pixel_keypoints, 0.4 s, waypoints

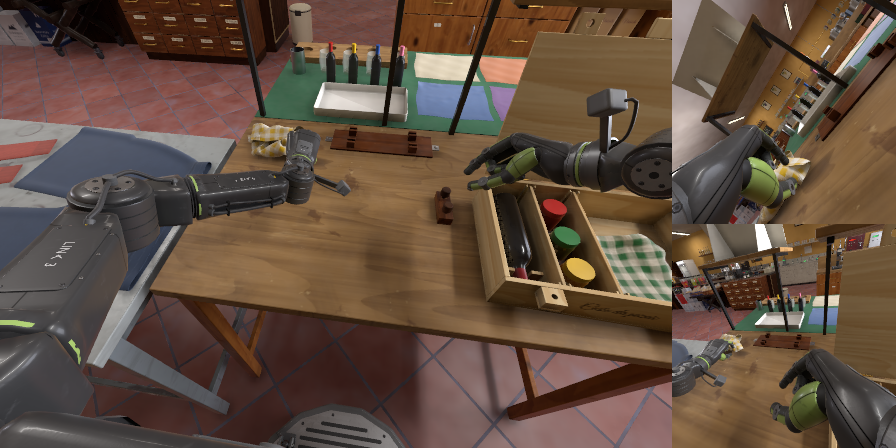R 237 -82 503, -70 37 61, 15 -75 64, 11, tips 15 28 124, 16 66 126, 6 43 74, -10 40 66, -22 39 60. L -77 -187 778, -18 -5 98, -23 97 1, 10, tips 15 -29 124, 16 -64 126, 6 -43 75, -10 -40 66, -21 -40 59. Base. Head 8 50. Camera 529, 0 -64 -77

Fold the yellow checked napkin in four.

R671378539595432510593412516t500501501i500500500m500500500r500500500l500500500 L477376546470399539472379538t500500500i500500500m499500499r499500500l500500500 B500500500 E500500
